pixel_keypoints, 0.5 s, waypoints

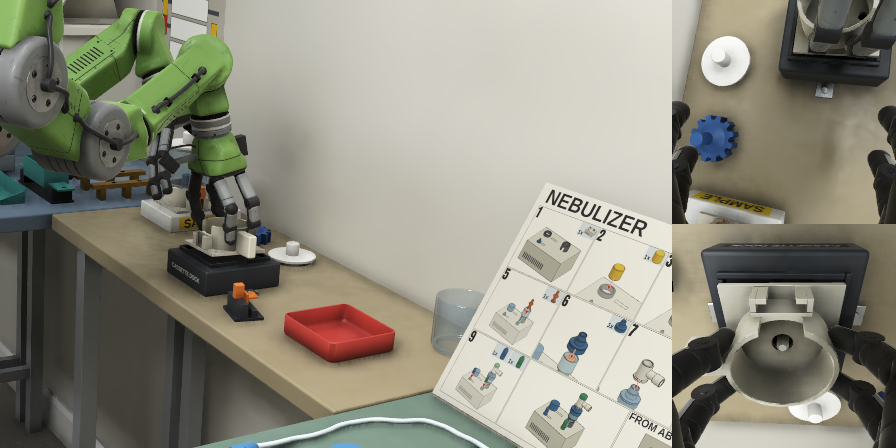R -169 4 1724, 10 93 35, -60 -22 77, 62, tips 19 -40 146, 18 38 146, -18 39 146, -18 -42 147. L -225 -78 1836, 37 93 1, -74 30 -61, 126, tips 18 74 147, 18 -74 147, -18 -74 147, -18 74 147. Base. Camera 579, 9 -96 -28

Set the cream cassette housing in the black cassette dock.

R380395503402512506379498499t499523495i501467491m501466491r501535491 L336327500 B500500500
